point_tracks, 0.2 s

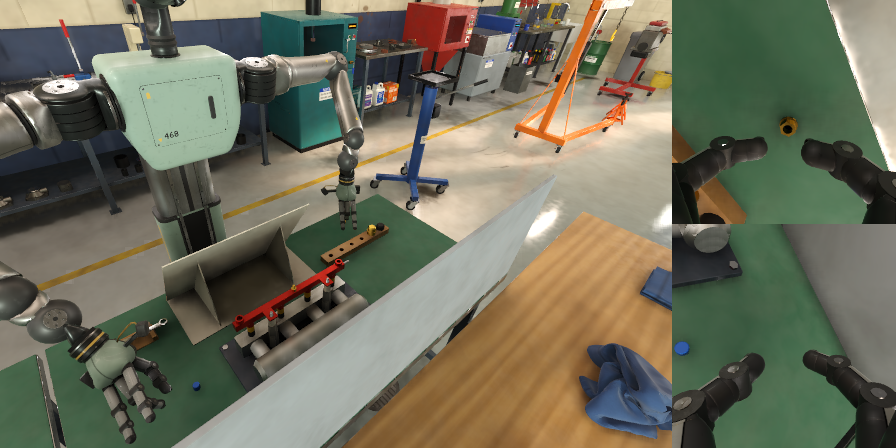R -346 336 665, 68 69 25, 24 11 -96, 30, tips 0 -25 144, 23 102 129, 0 23 146, -23 101 131. L 33 -31 1345, -4 86 51, -15 -51 84, 24, tips 0 22 129, 23 -101 131, 0 -20 130, -23 -98 133. Base. Camera 833, 5 -79 -61
0: (107.8, 357.4, 0.635)
1: (162.5, 386.1, 0.689)
2: (156.0, 401.3, 0.641)
3: (0.000, -0.025, 0.144)
4: (0.023, 0.102, 0.129)
5: (0.000, 0.023, 0.146)
6: (-0.023, 0.101, 0.131)
10: (345.0, 187.9, 1.283)
11: (342.4, 212.6, 1.363)
12: (344.3, 218.1, 1.326)
13: (0.000, 0.022, 0.129)
14: (0.023, -0.101, 0.131)
15: (0.000, -0.020, 0.130)
16: (-0.023, -0.098, 0.133)
base: (0.000, 0.000, 0.000)

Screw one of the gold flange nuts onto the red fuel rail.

0: (107.8, 357.4, 0.635)
1: (162.6, 386.0, 0.690)
2: (155.9, 401.4, 0.641)
3: (0.000, -0.026, 0.144)
6: (-0.023, 0.103, 0.128)
10: (343.9, 191.1, 1.291)
11: (341.4, 215.6, 1.370)
12: (345.5, 220.8, 1.335)
14: (0.023, -0.103, 0.129)
15: (0.000, -0.020, 0.131)
16: (-0.023, -0.102, 0.129)
